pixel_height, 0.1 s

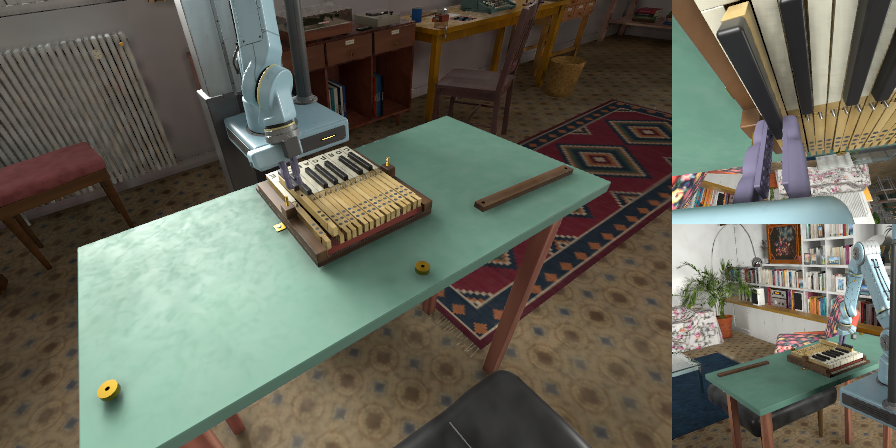R -116 392 637, 15 96 -23, 85 -1 52, 10. Base. Camera 479, -5 63 78, 100 8 0

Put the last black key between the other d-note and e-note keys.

R295182083500500500490 B500500500
